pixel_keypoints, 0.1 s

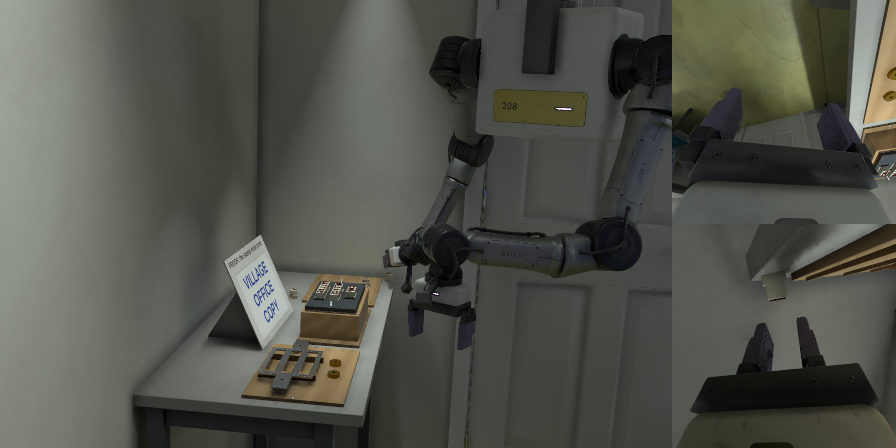R 172 113 2307, -40 23 89, -91 5 -42, 32. L 196 209 1420, -3 98 19, -79 -15 60, 94. Base. Camera 612, 3 -98 -19

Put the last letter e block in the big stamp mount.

R573539502562554501548555501 L606572500 B500500500
